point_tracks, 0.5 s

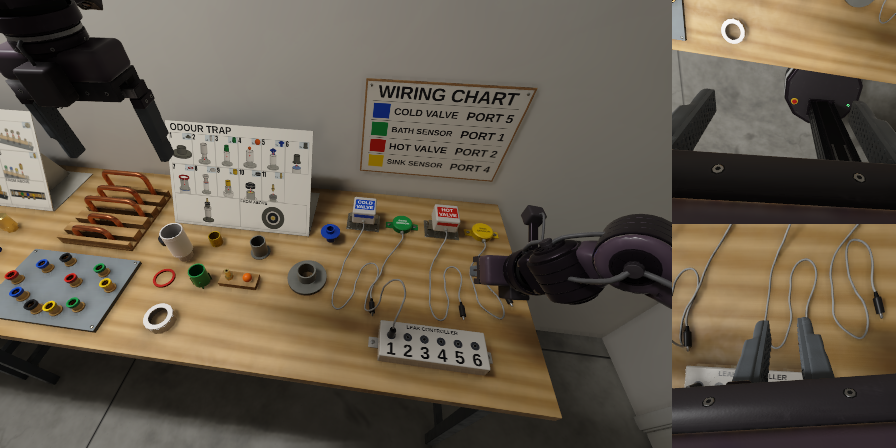R 288 93 605, -4 15 99, 100 5 3, 21. L -278 -97 394, 0 67 74, 100 5 -4, 110. Base. Camera 715, 0 -67 -74
0: (521.0, 270.4, 0.486)
1: (471.9, 270.0, 0.604)
2: (492.8, 271.0, 0.605)
10: (53.2, 43.2, 0.305)
11: (166.8, 148.9, 0.391)
12: (68.0, 145.0, 0.397)
base: (0.000, 0.000, 0.000)

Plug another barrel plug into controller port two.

0: (508.8, 259.4, 0.559)
1: (470.8, 281.0, 0.663)
2: (490.3, 282.6, 0.662)
10: (53.7, 43.1, 0.305)
11: (167.1, 148.8, 0.392)
12: (68.5, 144.9, 0.397)
